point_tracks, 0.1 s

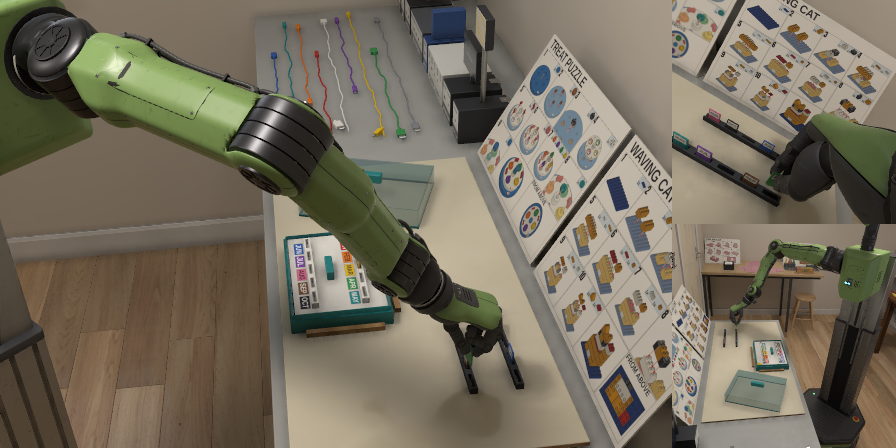R 198 180 1314, 8 76 64, 99 -13 3, 0, tips 15 39 124, 24 51 126, 7 54 125, -10 42 56. Base. Camera 1789, -5 -83 -55
0: (471.4, 286.4, 1.237)
1: (462.8, 345.7, 1.314)
2: (476.2, 343.9, 1.314)
3: (0.015, 0.039, 0.124)
4: (0.024, 0.051, 0.126)
5: (0.007, 0.054, 0.125)
6: (-0.010, 0.042, 0.056)
base: (0.000, 0.000, 0.000)

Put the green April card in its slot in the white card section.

0: (441.1, 261.8, 1.264)
1: (444.4, 318.8, 1.344)
2: (457.5, 316.2, 1.342)
3: (0.016, 0.048, 0.121)
4: (0.023, 0.046, 0.125)
5: (0.006, 0.050, 0.123)
